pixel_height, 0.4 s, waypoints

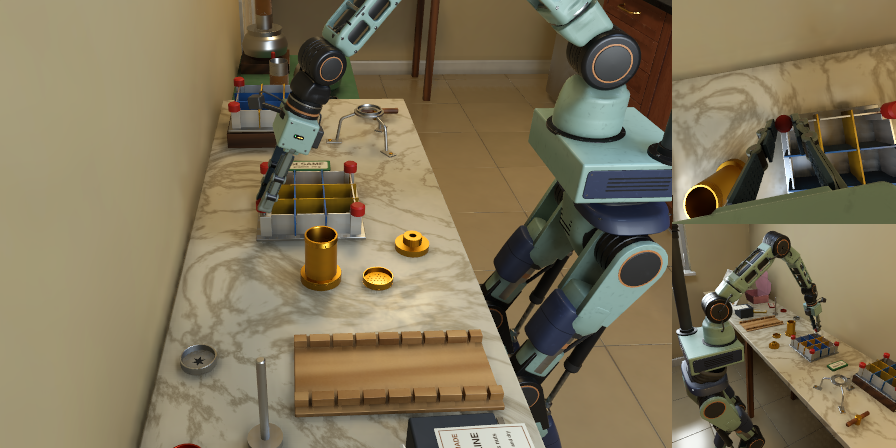R -123 610 1080, -37 93 -7, -18 0 98, 28. Base. Camera 704, 1 53 85, 100 -1 0

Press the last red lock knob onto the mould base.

R267204074500500500472 B500500500
